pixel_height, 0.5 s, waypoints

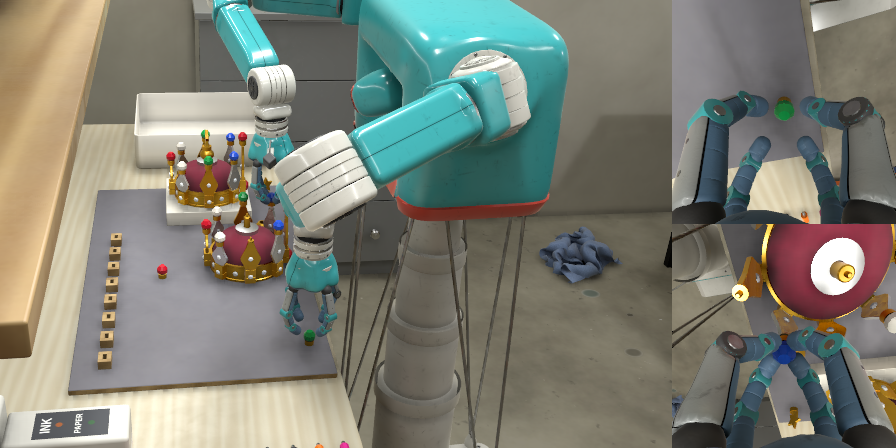R -85 694 1480, 2 100 0, -73 2 69, 12, tips 0 -12 122, 13 0 123, 0 13 122, -13 0 123. L -3 766 1170, 0 100 -1, 76 0 65, 39, tips 0 26 123, 26 0 123, 0 -26 123, -26 0 123. Base. Camera 819, 2 45 89, 100 -5 0

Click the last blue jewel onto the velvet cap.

R271202111500500500488t500524483i465500471m500467474r535500471 L309321053500500500501t500500500i501500500m500500500r500500500 B500500500
